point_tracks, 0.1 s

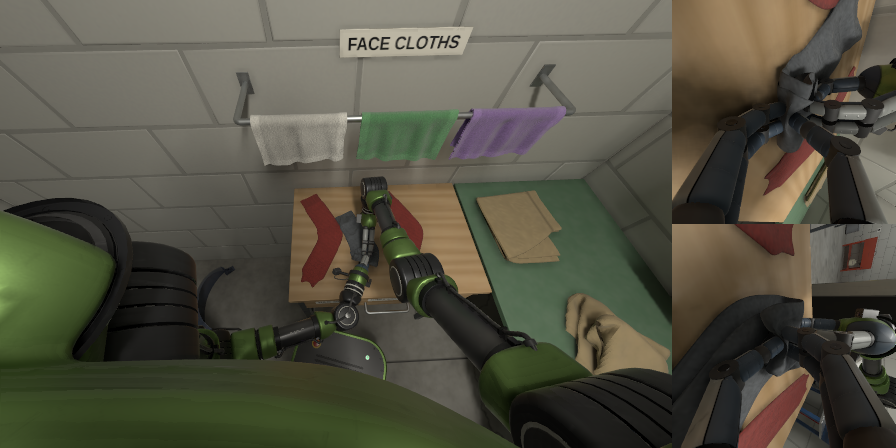R 112 99 872, -7 99 7, -4 7 -100, 0, tips 0 -9 144, 12 6 147, -12 7 148. L 103 142 859, 28 -26 92, 26 -91 -33, 2, tips 0 13 146, 12 -6 147, -12 -6 147. Base. Head 14 60. Camera 1637, 0 -50 -87
0: (368.0, 217.3, 0.863)
1: (365.3, 249.4, 0.882)
2: (365.7, 250.4, 0.862)
3: (0.000, -0.009, 0.144)
4: (0.012, 0.006, 0.147)
5: (-0.012, 0.007, 0.148)
10: (357.0, 278.1, 0.748)
11: (364.3, 259.8, 0.856)
12: (362.5, 265.0, 0.863)
13: (0.000, 0.013, 0.146)
14: (0.012, -0.006, 0.147)
15: (-0.012, -0.006, 0.147)
base: (0.000, 0.000, 0.000)
head: (0.243, 1.046)

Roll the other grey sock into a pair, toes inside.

0: (368.1, 217.4, 0.860)
1: (365.3, 249.6, 0.879)
2: (365.8, 250.6, 0.859)
3: (0.000, -0.010, 0.141)
4: (0.012, 0.009, 0.144)
5: (-0.012, 0.009, 0.144)
10: (357.0, 278.1, 0.749)
11: (364.2, 260.0, 0.857)
12: (362.6, 264.7, 0.863)
13: (0.000, -0.017, 0.129)
14: (0.012, 0.017, 0.134)
15: (-0.012, 0.017, 0.135)
